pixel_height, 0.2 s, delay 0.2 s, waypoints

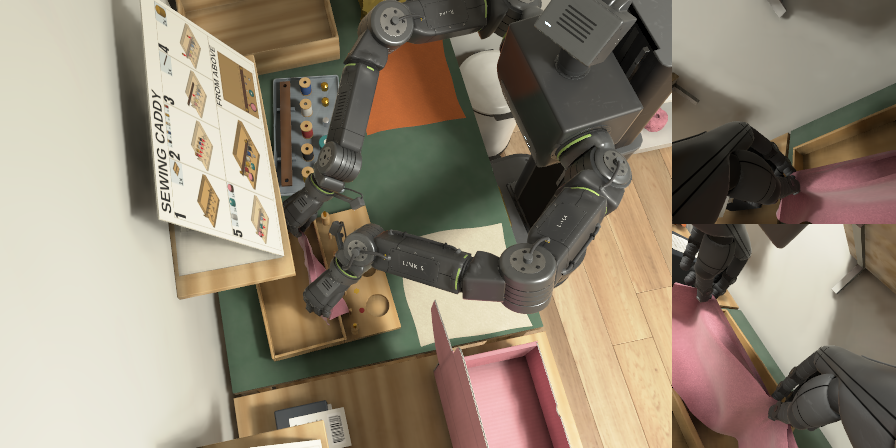R -134 1323 494, -11 99 -9, -80 -14 -58, 0, tips 12 34 105, 17 46 105, 2 43 107, -10 39 102, -23 40 92. L -95 1323 337, -10 99 -8, 77 13 62, 0, tips 14 -35 105, 17 -47 105, 4 -44 106, -11 -38 103, -23 -40 91. Base. Camera 1458, -4 93 36, 100 4 0

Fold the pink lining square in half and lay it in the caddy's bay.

R292235114499500501500t501515495i500494498m502493497r500500500l500500500 L309305114498495503501t500486495i499506497m499503498r500500500l499500501 B499500500
